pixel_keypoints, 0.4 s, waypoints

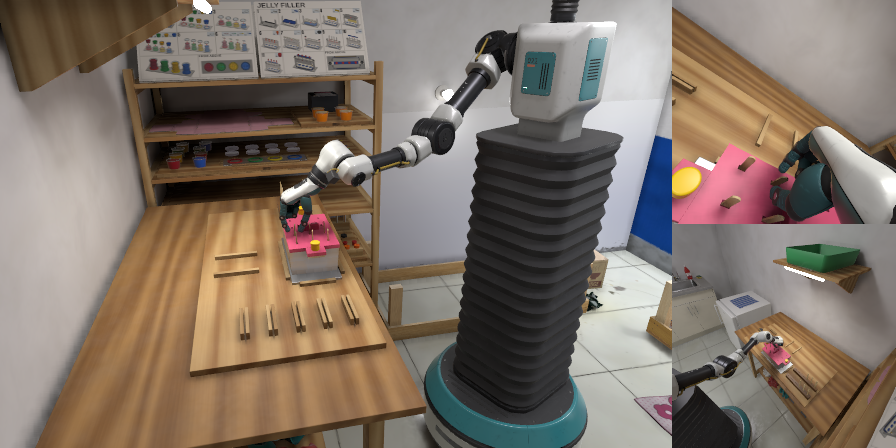R -113 10 1257, -7 93 36, -99 -3 -12, 9, tips 14 30 124, 15 64 125, 7 43 69, -10 41 62, -22 39 56. Base. Camera 630, -2 -92 -39

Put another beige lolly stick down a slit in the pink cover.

R458438499460502499452503500t500500500i500500501m500500504r500500503l501500503 B500500500
